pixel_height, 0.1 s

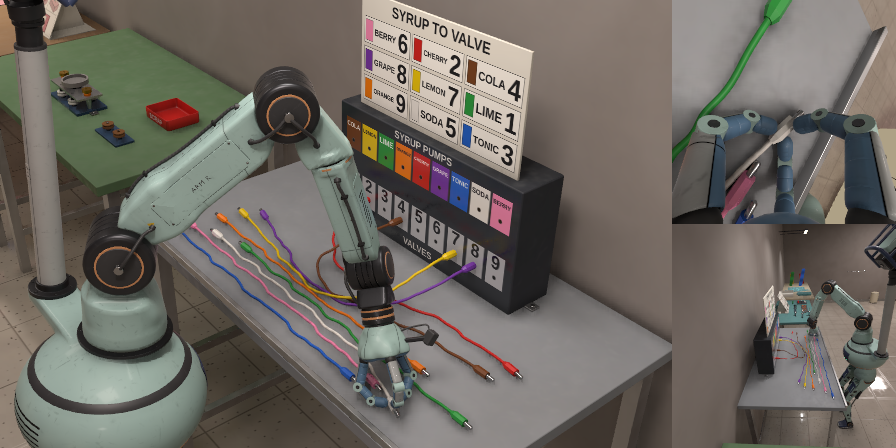R 97 1095 1162, 16 84 -52, -72 -26 -64, 19, tips 0 -17 132, 18 10 131, -12 9 131. Base. Camera 1101, 0 52 85, 100 0 0

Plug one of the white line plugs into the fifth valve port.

R391404010492500499483t500501499i495498499m502497498 B500500500
